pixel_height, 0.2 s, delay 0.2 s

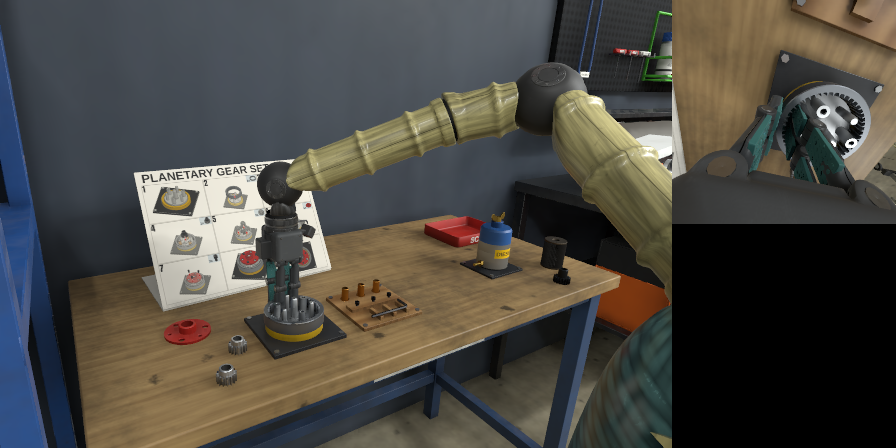R -94 425 828, 2 100 -3, 51 -4 -86, 16. Base. Camera 473, 1 31 95, 100 -3 0

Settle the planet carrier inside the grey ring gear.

R282296047500500500515 B500500500
